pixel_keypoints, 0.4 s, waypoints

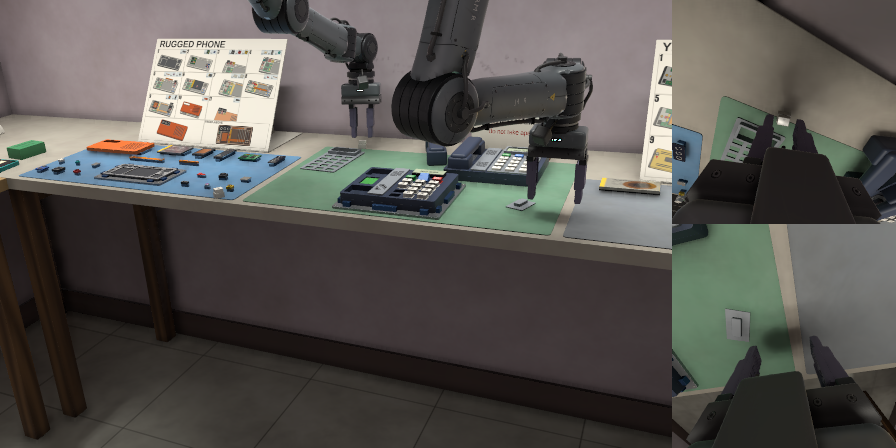R 399 -56 1286, 6 92 38, 91 11 -40, 71. L 67 -232 1786, 3 96 27, 98 1 -18, 30. Base. Camera 494, -6 -93 -38

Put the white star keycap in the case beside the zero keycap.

R720357500691449500742456500 L525299502535370501516370502 B500500500
